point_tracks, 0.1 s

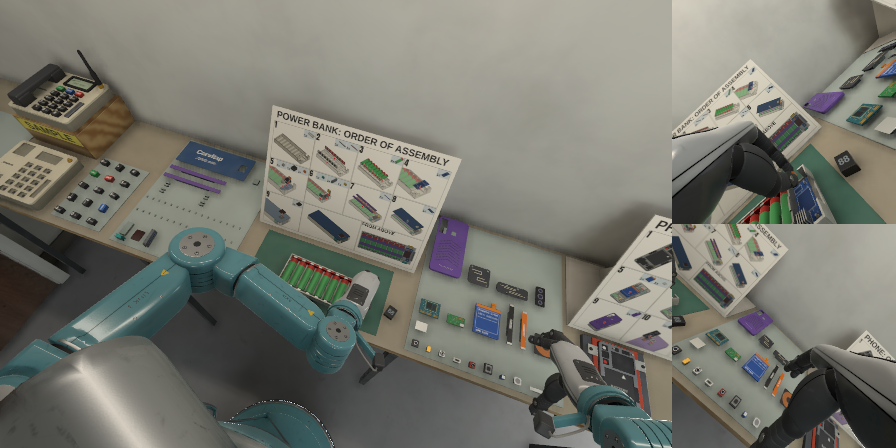R 351 261 579, -5 51 86, 33 -80 50, 96, tips 15 -12 123, 21 106 124, 4 106 125. L 68 152 741, 11 23 97, -39 90 -17, 0, tips 15 -39 125, 16 -56 126, 7 -45 64. Base. Camera 1620, 5 -52 -86
0: (582.7, 361.2, 0.477)
1: (534.5, 407.6, 0.550)
2: (536.3, 339.6, 0.608)
3: (0.015, -0.012, 0.123)
4: (0.021, 0.106, 0.124)
5: (0.004, 0.106, 0.125)
10: (363.8, 288.9, 0.625)
11: (363.6, 295.2, 0.739)
12: (366.9, 286.8, 0.743)
13: (0.015, -0.039, 0.125)
14: (0.016, -0.056, 0.126)
15: (0.007, -0.045, 0.064)
base: (0.000, 0.000, 0.000)

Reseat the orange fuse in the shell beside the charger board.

0: (582.5, 361.1, 0.477)
1: (534.5, 407.6, 0.550)
2: (536.3, 339.5, 0.608)
10: (360.1, 287.5, 0.629)
11: (360.3, 291.7, 0.745)
12: (363.2, 283.2, 0.748)
13: (0.016, -0.046, 0.123)
14: (0.017, -0.049, 0.124)
